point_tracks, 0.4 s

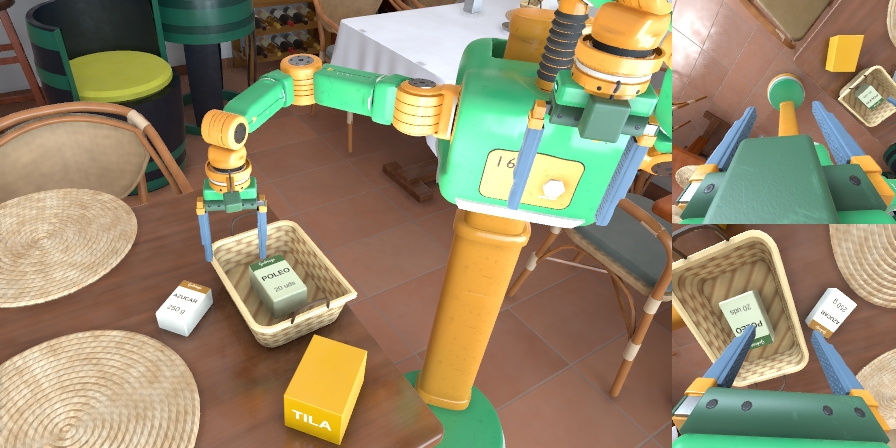R -173 49 880, -4 83 56, -99 5 -14, 80. L 240 -21 545, -4 78 62, -97 -19 17, 80. Camera 724, 4 -78 -62
0: (229.7, 191.4, 0.812)
1: (264.0, 249.5, 0.886)
2: (205.6, 252.5, 0.873)
10: (599.1, 99.3, 0.470)
11: (510.3, 195.2, 0.553)
12: (607.3, 212.2, 0.536)

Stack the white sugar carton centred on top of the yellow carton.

0: (201.3, 196.2, 0.807)
1: (233.4, 262.4, 0.865)
2: (177.3, 253.4, 0.874)
10: (599.3, 99.4, 0.470)
11: (510.5, 195.3, 0.553)
12: (607.4, 212.4, 0.537)
